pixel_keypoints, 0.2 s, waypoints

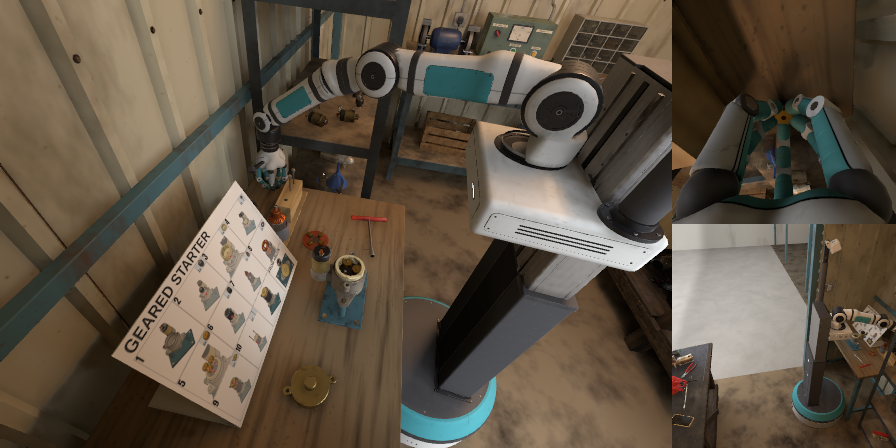R -232 -145 1126, -8 71 69, -14 -70 70, 17, tips 0 -17 146, 16 -5 147, 9 13 147, -10 12 147, -15 -5 147. Camera 1498, 8 -71 -70

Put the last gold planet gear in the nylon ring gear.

R433386476435432482436427473t500505497i490503494m495492495r506492495l510504494
